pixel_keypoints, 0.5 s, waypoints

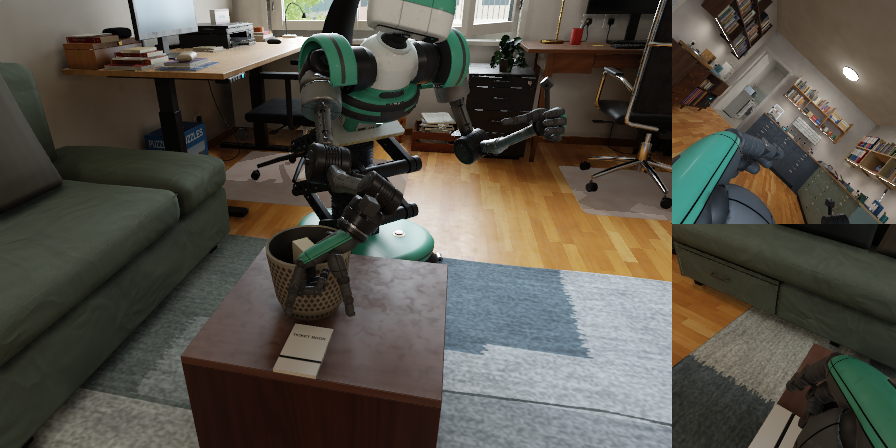R -29 143 784, 1 100 -1, -100 1 6, 62, tips 15 -5 125, 15 99 126, 7 43 74, -10 41 66, -21 39 59. L 429 -235 1044, -90 16 -41, -43 -12 89, 96, tips 15 12 123, 21 -106 124, 4 -106 125, -13 -107 122, -28 -104 102. Camera 1071, -1 -90 -45

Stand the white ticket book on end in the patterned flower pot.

R486537498505645491460640501t500500500i500500500m500500500r500500500l501500499 L725338500
